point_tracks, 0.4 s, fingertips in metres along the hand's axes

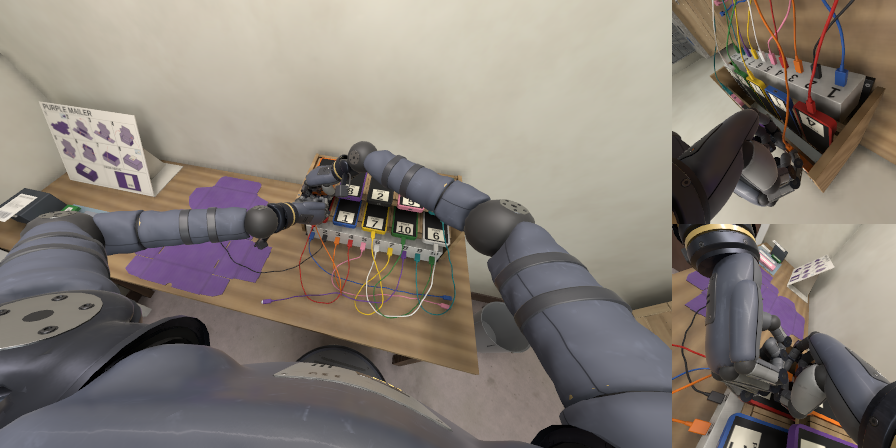R -59 -74 699, -10 55 83, -95 -31 9, 1, tips 17 34 107, 19 57 109, 6 45 63, -10 43 56, -22 42 51. L -61 -74 680, 10 -63 77, -88 -42 -22, 6, tips 18 -32 107, 18 -62 108, 6 -43 74, -10 -40 66, -21 -39 60. Base. Head 14 55. Camera 690, 0 -57 -82
0: (317.5, 170.7, 0.599)
1: (319.3, 200.2, 0.698)
2: (312.8, 198.1, 0.700)
3 thumb: (0.017, 0.034, 0.107)
4 index: (0.019, 0.057, 0.109)
5 middle: (0.006, 0.045, 0.063)
6 ring: (-0.010, 0.043, 0.056)
7 little: (-0.022, 0.042, 0.051)
10: (307.0, 223.8, 0.587)
11: (311.0, 196.9, 0.677)
12: (318.7, 200.7, 0.683)
13 thumb: (0.018, -0.032, 0.107)
14 index: (0.018, -0.062, 0.108)
15 middle: (0.006, -0.043, 0.074)
16 ring: (-0.010, -0.040, 0.066)
17 little: (-0.021, -0.039, 0.060)
base: (0.000, 0.000, 0.000)
head: (0.241, 0.960)

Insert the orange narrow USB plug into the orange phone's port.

0: (318.0, 169.6, 0.600)
1: (319.4, 199.1, 0.699)
2: (313.4, 197.2, 0.700)
3 thumb: (0.020, 0.056, 0.093)
4 index: (0.023, 0.036, 0.092)
10: (307.0, 223.8, 0.587)
11: (310.9, 196.8, 0.677)
12: (318.7, 200.7, 0.683)
13 thumb: (0.018, -0.031, 0.107)
head: (0.243, 0.959)
